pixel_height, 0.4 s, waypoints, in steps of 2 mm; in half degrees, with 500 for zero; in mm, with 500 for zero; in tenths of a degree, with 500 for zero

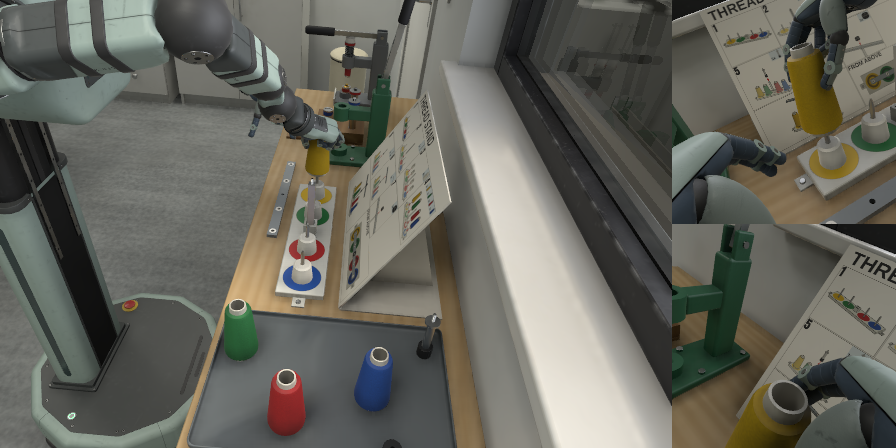R -3 517 924, -7 87 49, 98 -3 20, 39, tips 13 13 104, 20 64 105, 5 65 105, -9 36 47. L -116 550 1019, 3 86 -50, -100 7 7, 81, tips 13 11 103, 20 -89 104, 5 -89 105, -8 -34 56. Base. Camera 1430, 4 62 78, 100 -7 0

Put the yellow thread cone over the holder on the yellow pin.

R318163431500500500485t501518497i499491498m500491498r500500500 L271133440t500500500i500500500m500500500r500500500 B500500500
